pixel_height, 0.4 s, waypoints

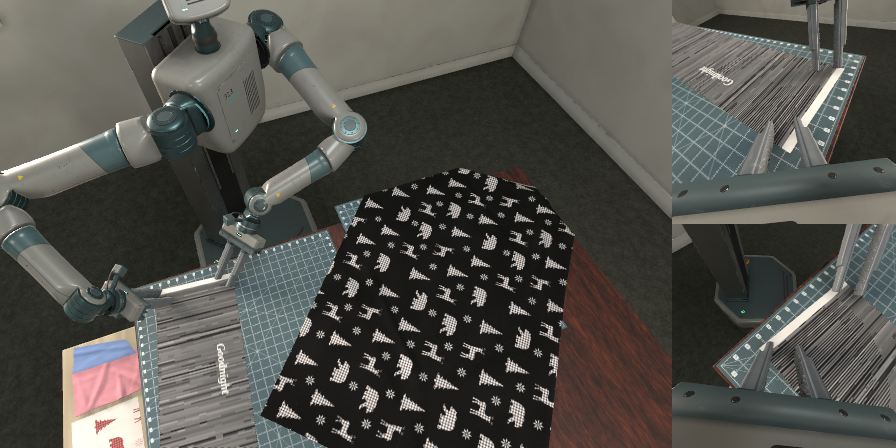R -533 1157 524, 30 85 44, 82 0 -57, 36. L -359 1156 581, -44 64 -63, -82 0 57, 34. Camera 1177, -2 83 56, 100 2 0

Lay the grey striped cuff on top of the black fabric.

R162297018499501501490 L224278019500500500490
